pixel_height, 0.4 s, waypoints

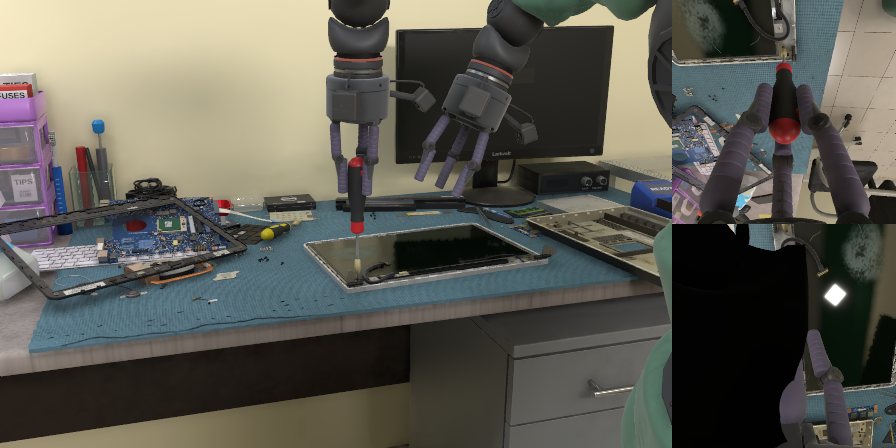R 145 215 952, -41 91 -10, -67 -23 71, 51. L 25 207 917, -2 100 7, 68 7 -73, 25. Camera 364, 0 28 96, 100 2 0

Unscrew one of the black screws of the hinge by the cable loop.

R439180149500500500501 L357178162499560505475
